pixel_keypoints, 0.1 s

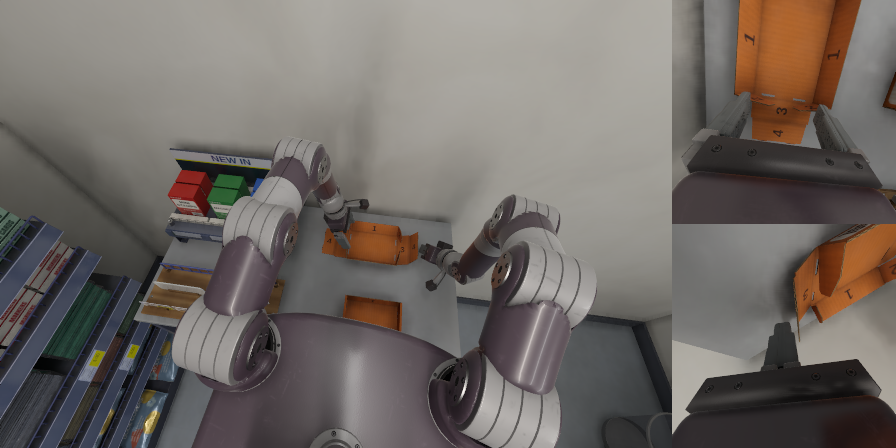R 293 85 978, -22 -15 96, -91 -34 -26, 0. L 40 29 993, 30 55 78, -17 83 -53, 89. Base. Camera 930, 0 -53 -85

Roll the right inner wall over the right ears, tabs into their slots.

R605551502587538501582535501 L500482504508536501513491506 B500500500
